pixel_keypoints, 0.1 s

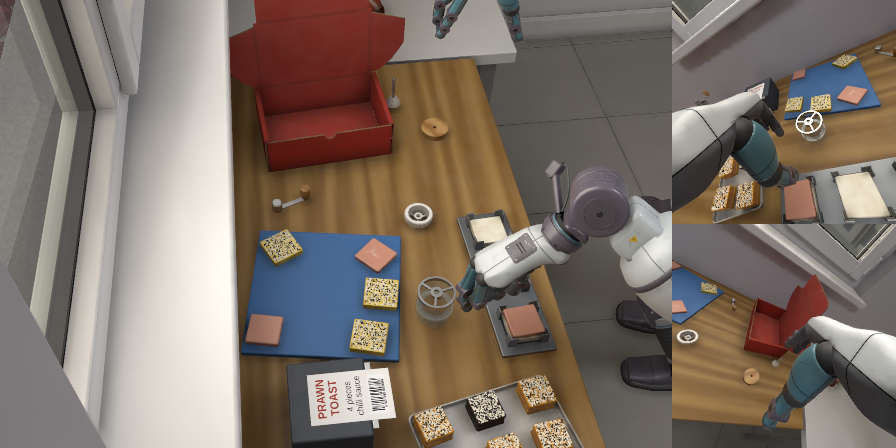R 271 -367 1509, 1 64 77, -99 -10 10, 119, tips 21 -14 152, 30 130 154, 6 130 155. L 251 116 1291, -3 59 81, 92 -29 25, 42, tips 21 -15 153, 22 -100 155, 9 -54 93. Base. Camera 1182, -1 -64 -77

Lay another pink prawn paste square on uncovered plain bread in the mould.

R649136500678215500604207500 L637548498633595501606616498t500500500i500500500m500500500
